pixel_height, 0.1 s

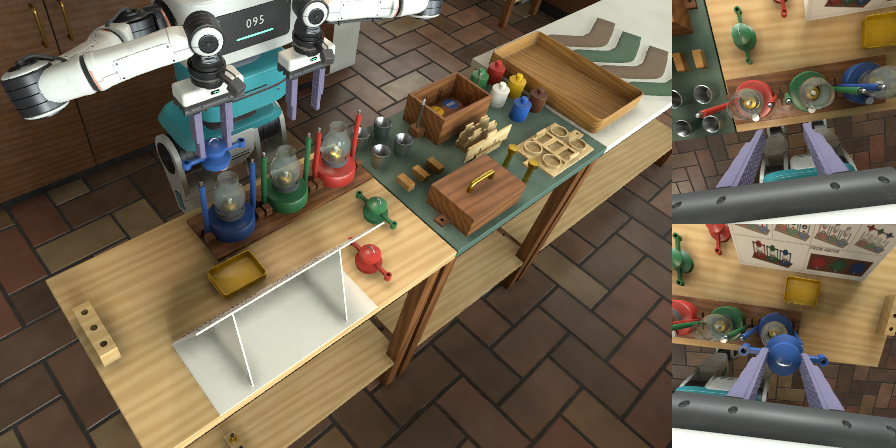R -180 786 864, -1 100 0, -78 -1 -62, 51. L 3 832 1073, 0 100 0, -77 0 -63, 62. Base. Camera 1059, 8 76 65, 100 -10 0

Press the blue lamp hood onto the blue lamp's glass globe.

R223142268501500499494 L303108227500500500500 B500500500
